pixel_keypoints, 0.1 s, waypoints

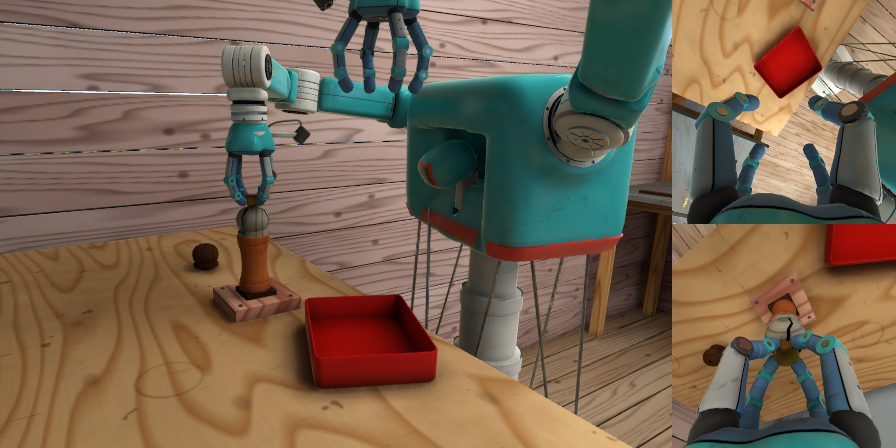R -145 -46 837, 0 97 23, -68 16 -72, 21, tips 0 -15 123, 19 0 123, 0 19 123, -15 0 122. L 57 -175 605, -1 97 24, -27 -23 94, 72, tips 0 43 123, 43 0 123, 0 -43 123, -43 0 123. Camera 349, 1 -97 -24

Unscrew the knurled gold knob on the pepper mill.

R413350498420454496412458501t500511495i484502492m500483491r512502494 L547138499533291496557286502t500500500i500500500m500501500r500500500
